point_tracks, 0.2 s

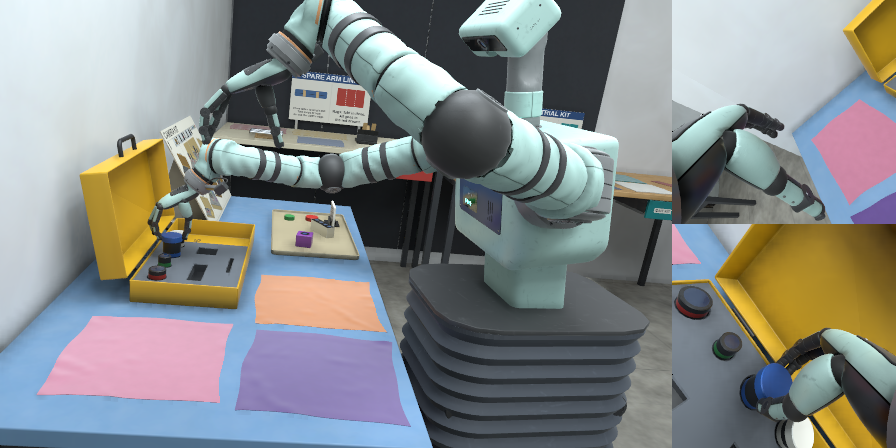R -359 24 1228, -11 95 28, -96 -2 -29, 38, tips 13 12 104, 18 63 105, 3 63 105. L -130 -120 790, -10 96 28, 98 5 19, 81, tips 13 10 103, 18 -89 104, 3 -90 105. Base. Camera 488, 11 -96 -28
0: (171.7, 180.3, 1.194)
1: (184.3, 234.1, 1.237)
2: (156.4, 233.7, 1.220)
3: (0.013, 0.012, 0.104)
4: (0.018, 0.063, 0.105)
5: (0.003, 0.063, 0.105)
10: (247.7, 48.2, 0.757)
11: (278.3, 140.1, 0.800)
12: (205.8, 134.3, 0.780)
13: (0.013, 0.010, 0.103)
14: (0.018, -0.089, 0.104)
15: (0.003, -0.090, 0.105)
base: (0.000, 0.000, 0.000)

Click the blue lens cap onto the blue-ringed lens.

0: (171.5, 181.5, 1.195)
1: (180.5, 235.2, 1.235)
2: (159.9, 235.0, 1.223)
3: (0.013, 0.027, 0.102)
4: (0.018, 0.055, 0.104)
5: (0.004, 0.058, 0.104)
10: (247.9, 48.1, 0.757)
11: (278.4, 140.1, 0.800)
12: (205.8, 134.2, 0.780)
